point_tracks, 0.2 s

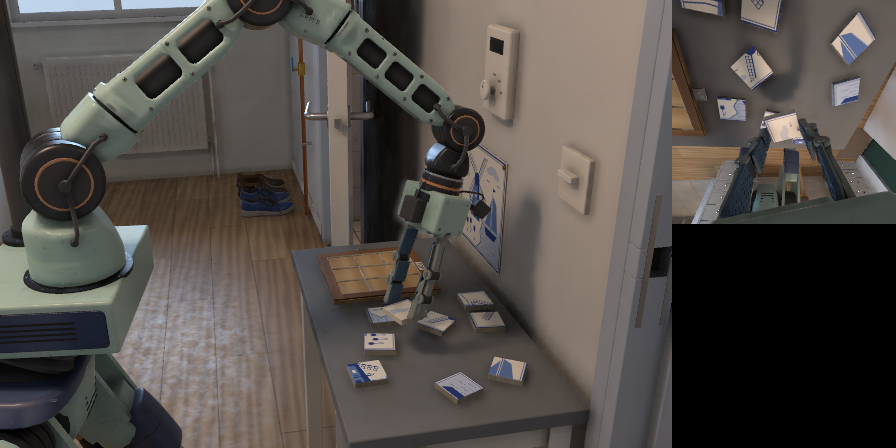R 112 119 1127, -26 94 21, 53 32 -79, 51. Base. Camera 631, -2 -93 -38
0: (426.7, 226.5, 1.102)
1: (392.2, 288.8, 1.155)
2: (419.0, 306.5, 1.100)
base: (0.000, 0.000, 0.000)

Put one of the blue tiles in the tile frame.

0: (428.3, 221.7, 1.114)
1: (396.3, 282.5, 1.170)
2: (414.2, 298.8, 1.118)
